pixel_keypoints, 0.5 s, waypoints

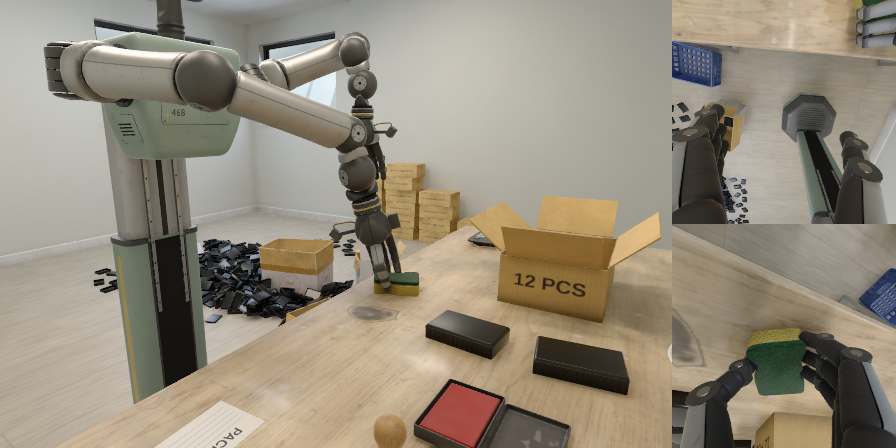R 110 113 910, 29 94 20, 15 -25 95, 46, tips 0 -37 145, 23 26 147, 0 26 147, -23 26 147. L 69 -126 1118, 1 98 22, -59 18 -79, 126, tips 0 76 145, 23 -74 147, 0 -74 147, -23 -74 147. Camera 340, -1 -98 -22

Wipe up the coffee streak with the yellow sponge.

R528508467542595475544581460t500505500i500497499m500497500r500498500 L525359500509432501539424500
